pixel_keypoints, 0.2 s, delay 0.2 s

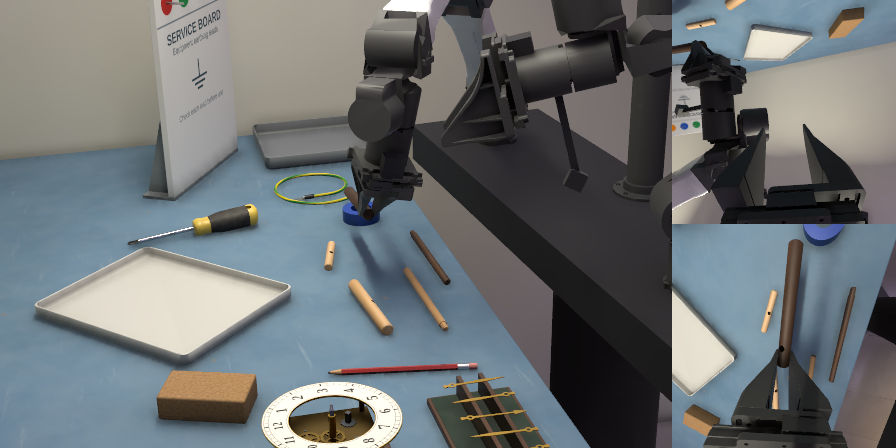R 43 -22 1547, -16 90 41, 97 8 21, 15. L 137 -106 1310, -95 21 23, -14 38 -91, 50. Camera 672, -4 -92 -39

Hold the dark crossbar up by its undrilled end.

R522293498495419487516425483 L673329540576385536576346535
